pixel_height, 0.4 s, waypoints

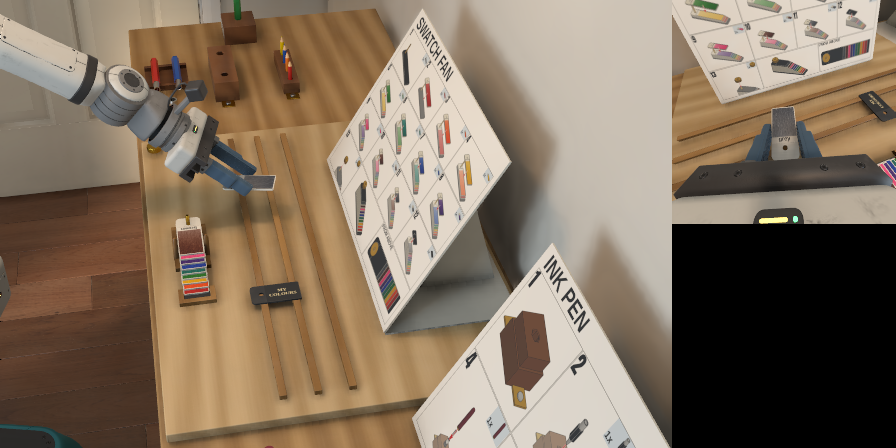R -138 919 1294, 78 62 -5, -7 1 -100, 35. Camera 1003, 0 61 79, 100 0 0

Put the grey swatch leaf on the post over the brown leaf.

R224188084502553505490
